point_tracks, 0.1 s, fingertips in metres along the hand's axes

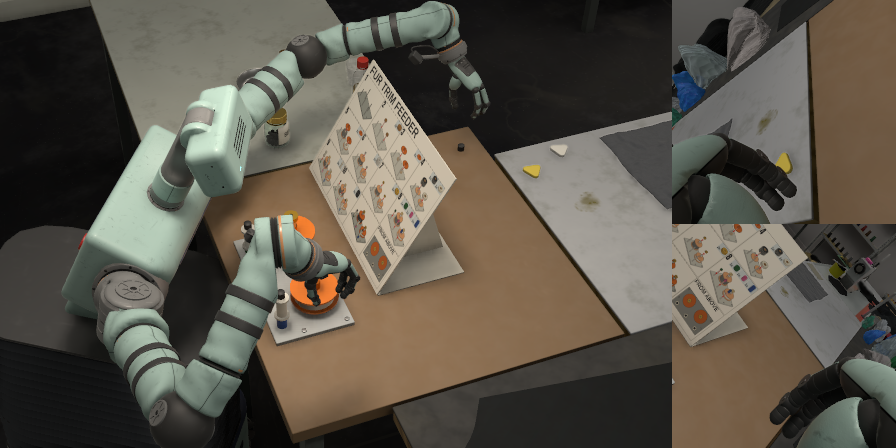R -11 113 1626, 0 73 69, 85 -36 38, 32, tips 13 17 105, 18 61 105, 3 61 105. L 280 -249 2197, -1 73 68, -79 -42 45, 38, tips 12 -14 104, 18 -64 105, 3 -65 105. Base. Camera 1428, 0 -73 -68
0: (328.1, 239.9, 1.544)
1: (314.3, 299.6, 1.616)
2: (341.8, 287.3, 1.636)
3 thumb: (0.013, 0.017, 0.105)
4 index: (0.018, 0.061, 0.105)
5 middle: (0.003, 0.061, 0.105)
10: (469.5, 61.2, 2.116)
11: (453.0, 103.0, 2.210)
12: (475.5, 112.8, 2.184)
13 thumb: (0.012, -0.014, 0.104)
14 index: (0.018, -0.064, 0.105)
15 middle: (0.003, -0.065, 0.105)
base: (0.000, 0.000, 0.000)

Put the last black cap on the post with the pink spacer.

0: (328.0, 240.0, 1.543)
1: (314.2, 299.7, 1.616)
2: (341.8, 287.3, 1.636)
3 thumb: (0.013, 0.016, 0.105)
4 index: (0.018, 0.062, 0.105)
10: (467.6, 79.1, 2.146)
11: (451.5, 119.5, 2.241)
12: (473.7, 129.4, 2.215)
13 thumb: (0.013, -0.014, 0.104)
15 middle: (0.004, -0.064, 0.105)
